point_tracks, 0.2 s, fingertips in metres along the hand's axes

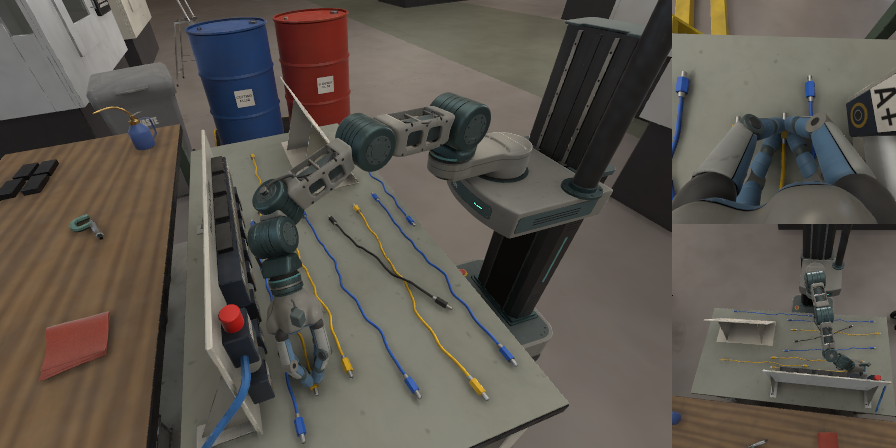R -47 277 612, 26 97 5, -83 19 53, 9, tips 0 -10 159, 12 0 159, 0 19 161, -19 0 161. Base. Camera 632, -6 -76 -65
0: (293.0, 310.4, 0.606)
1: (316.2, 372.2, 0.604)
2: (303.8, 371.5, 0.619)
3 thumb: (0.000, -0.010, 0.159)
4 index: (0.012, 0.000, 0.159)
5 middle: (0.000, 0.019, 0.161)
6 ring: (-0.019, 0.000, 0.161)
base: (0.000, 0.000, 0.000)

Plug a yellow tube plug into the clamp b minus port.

0: (293.3, 311.1, 0.606)
1: (314.7, 372.8, 0.606)
2: (306.2, 372.3, 0.617)
3 thumb: (0.000, -0.006, 0.157)
4 index: (0.006, 0.000, 0.157)
5 middle: (0.000, 0.007, 0.157)
6 ring: (-0.006, 0.000, 0.158)
